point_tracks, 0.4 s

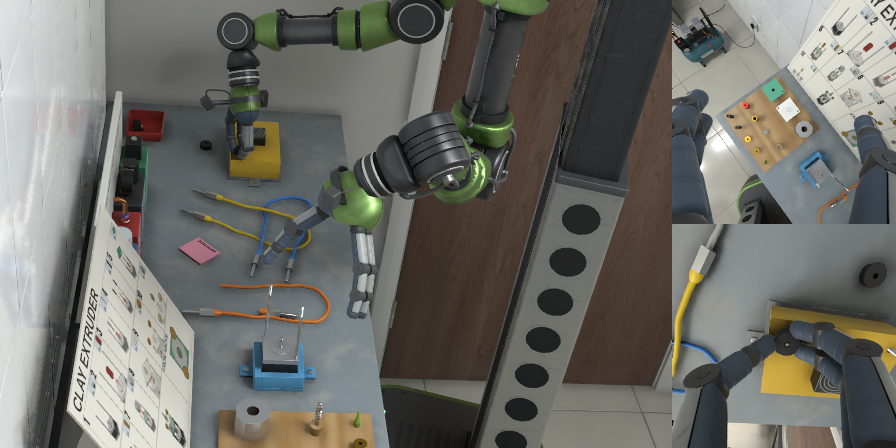R -192 -150 2181, -13 76 64, -32 -64 69, 13, tips 0 -15 144, 12 14 145, -12 16 145. L -29 73 1421, -43 89 12, -79 -44 43, 126, tips 0 75 145, 12 -74 147, -12 -74 147. Base. Camera 1281, 12 -79 -60
0: (243.6, 98.0, 2.104)
1: (241.1, 152.7, 2.170)
2: (236.9, 143.0, 2.192)
3: (0.000, -0.015, 0.144)
4: (0.012, 0.014, 0.145)
5: (-0.012, 0.016, 0.145)
10: (352.5, 196.7, 1.406)
11: (269.7, 253.9, 1.452)
12: (357.3, 305.8, 1.390)
13: (0.000, 0.075, 0.145)
14: (0.012, -0.074, 0.147)
15: (-0.012, -0.074, 0.147)
base: (0.000, 0.000, 0.000)

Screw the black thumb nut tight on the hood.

0: (240.8, 95.9, 2.106)
1: (235.0, 148.7, 2.175)
2: (242.1, 144.9, 2.188)
3: (0.000, 0.016, 0.126)
4: (0.012, -0.010, 0.133)
5: (-0.012, -0.012, 0.131)
10: (352.7, 196.5, 1.406)
11: (269.8, 253.6, 1.452)
12: (357.5, 305.6, 1.390)
